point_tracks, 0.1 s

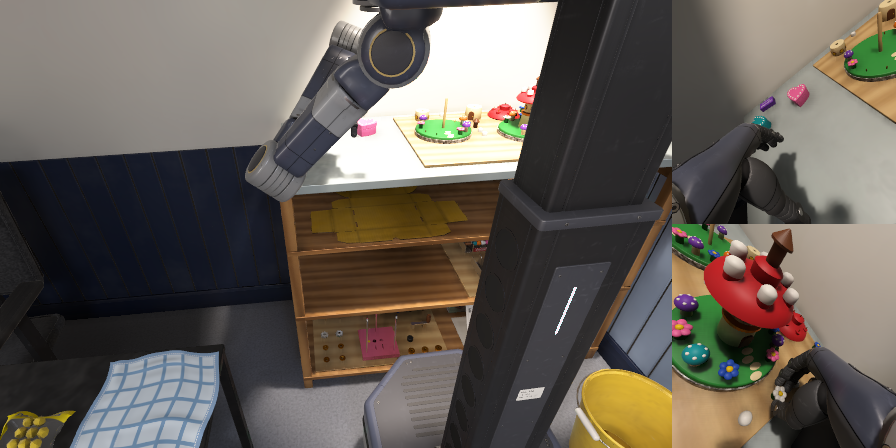R 703 -320 1179, 3 83 55, -60 -43 68, 17, tips 15 32 125, 24 64 126, 6 63 126, -10 40 65, -22 39 59. L 37 -253 971, 3 83 55, 11 54 -83, 96, tips 15 12 123, 21 -106 124, 4 -106 125, -13 -107 122, -28 -104 102. Base. Camera 1303, -3 -83 -55
0: (573.9, 79.5, 1.113)
1: (567.8, 121.3, 1.167)
2: (555.8, 118.4, 1.192)
3: (0.015, 0.032, 0.125)
4: (0.024, 0.064, 0.126)
5: (0.006, 0.063, 0.126)
6: (-0.010, 0.040, 0.065)
7: (-0.022, 0.039, 0.059)
10: (348.7, 74.5, 0.905)
11: (352.9, 131.7, 0.923)
12: (346.3, 116.7, 1.019)
13: (0.015, 0.012, 0.123)
14: (0.021, -0.106, 0.124)
15: (0.004, -0.106, 0.125)
16: (-0.013, -0.107, 0.122)
17: (-0.028, -0.104, 0.102)
base: (0.000, 0.000, 0.000)

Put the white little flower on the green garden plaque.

0: (574.0, 75.8, 1.109)
1: (565.4, 117.4, 1.167)
2: (558.5, 115.7, 1.182)
3: (0.016, 0.042, 0.121)
4: (0.023, 0.058, 0.124)
5: (0.006, 0.058, 0.124)
6: (-0.010, 0.040, 0.062)
7: (-0.020, 0.040, 0.056)
10: (348.8, 74.5, 0.904)
11: (353.0, 131.7, 0.922)
12: (346.3, 116.7, 1.019)
